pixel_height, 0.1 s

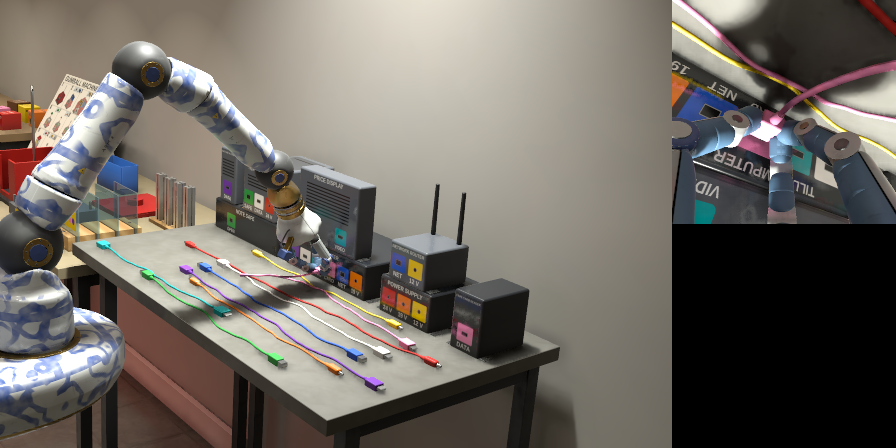R -6 611 1776, 34 87 36, -69 -3 72, 8, tips 0 -26 145, 1 2 145, -7 1 147. Base. Camera 653, 2 28 96, 100 -6 0

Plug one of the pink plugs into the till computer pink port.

R314265042500500500519t500521490i474484476m532484473 B500500500
